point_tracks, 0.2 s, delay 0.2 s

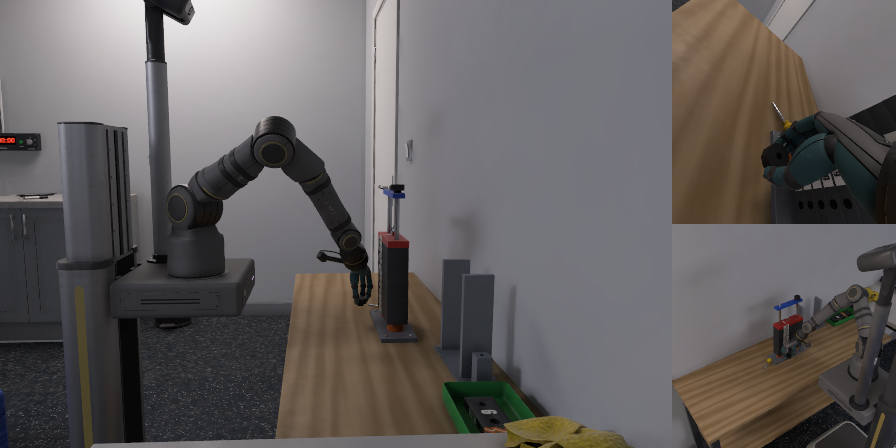R 67 202 1387, 0 99 12, 51 -10 85, 26, tips 13 21 104, 20 59 105, 5 59 105. Base. Camera 438, 0 -99 -13
0: (360.2, 253.8, 1.372)
1: (355.7, 299.5, 1.368)
2: (363.7, 295.6, 1.407)
3: (0.013, 0.021, 0.104)
4: (0.020, 0.059, 0.105)
5: (0.005, 0.059, 0.105)
base: (0.000, 0.000, 0.000)

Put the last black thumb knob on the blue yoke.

0: (359.1, 221.0, 1.364)
1: (355.6, 266.3, 1.366)
2: (361.8, 264.4, 1.391)
3: (0.014, 0.032, 0.102)
4: (0.019, 0.053, 0.104)
5: (0.005, 0.054, 0.104)
